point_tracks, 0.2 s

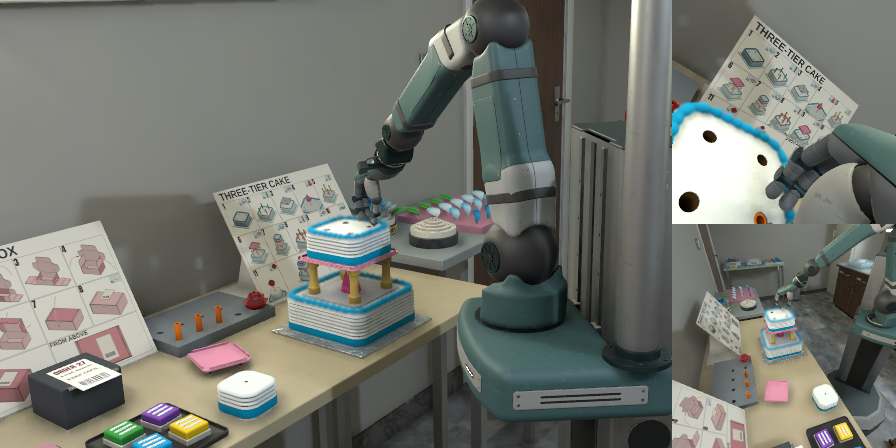R 70 -16 1677, 2 94 35, -43 -31 85, 22, tips 15 28 125, 24 65 126, 7 66 126. Base. Camera 1413, -5 -97 -25
0: (367.8, 160.3, 1.635)
1: (373.0, 218.2, 1.659)
2: (363.8, 212.3, 1.694)
3: (0.015, 0.028, 0.125)
4: (0.024, 0.065, 0.126)
5: (0.007, 0.066, 0.126)
base: (0.000, 0.000, 0.000)

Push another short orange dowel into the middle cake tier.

0: (357.3, 152.2, 1.629)
1: (362.7, 210.4, 1.654)
2: (353.1, 204.7, 1.689)
5: (0.007, 0.065, 0.126)
